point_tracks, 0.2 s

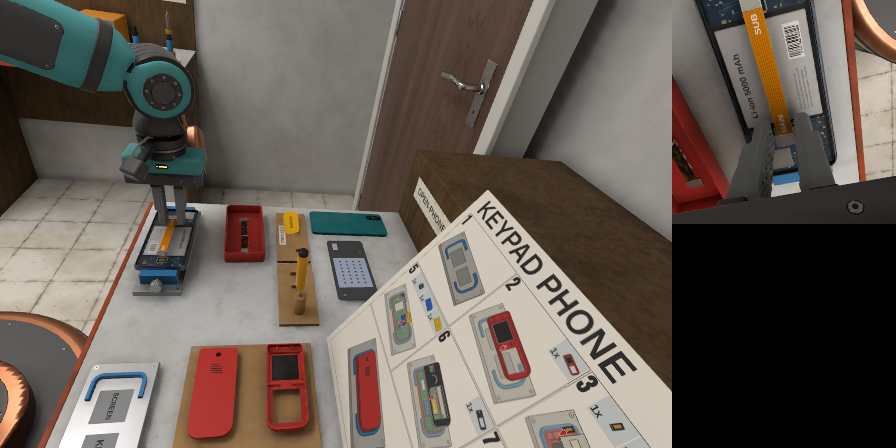R -281 -14 637, -15 80 57, -98 -4 -21, 17. Camera 450, 15 -81 -57
0: (163.0, 150.8, 0.568)
1: (182.5, 215.6, 0.641)
2: (159.2, 214.6, 0.633)

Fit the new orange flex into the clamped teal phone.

0: (163.9, 154.9, 0.571)
1: (181.8, 218.7, 0.644)
2: (160.6, 217.8, 0.637)
